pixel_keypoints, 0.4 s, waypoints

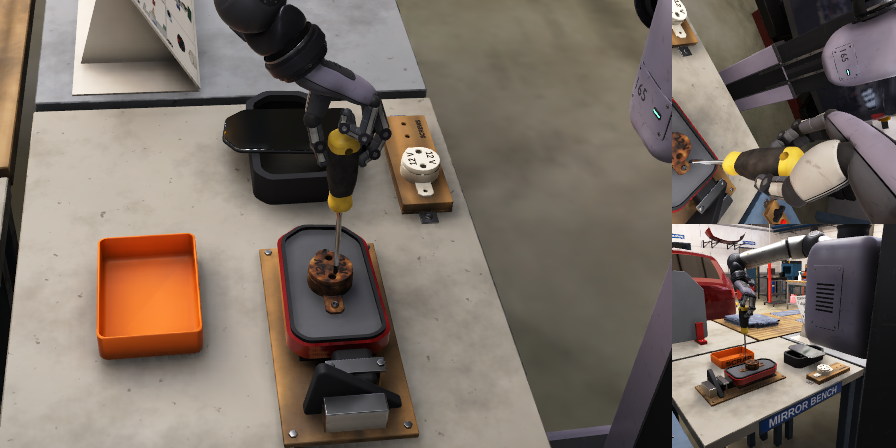R 10 -73 1138, 0 90 43, 98 -9 19, 26, tips 13 17 104, 20 56 105, 5 56 105, -8 36 46. Base. Camera 969, 6 -74 -67

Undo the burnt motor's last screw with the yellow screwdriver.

R543268489500411505520433484t501527491i498486496m499488495r500500500 B500500500
